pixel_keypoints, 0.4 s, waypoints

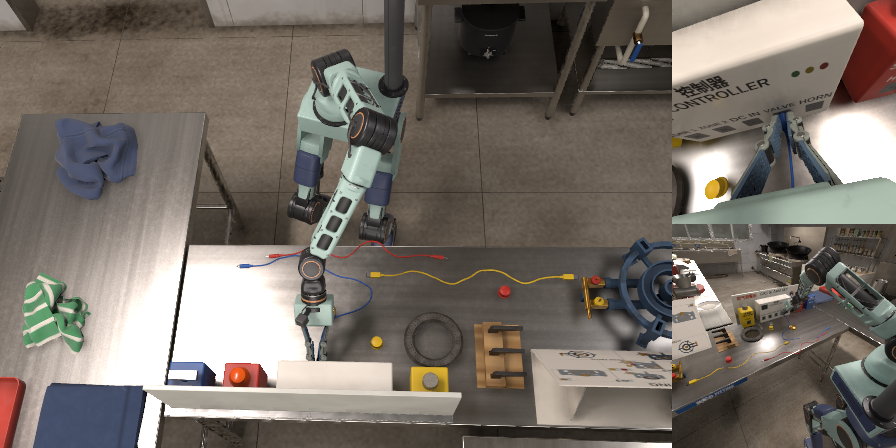R -49 356 1715, 3 93 37, -100 0 8, 11. Base. Camera 1758, -7 -44 -90

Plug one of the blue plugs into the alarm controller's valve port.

R478642501489702500471702501 B499500500
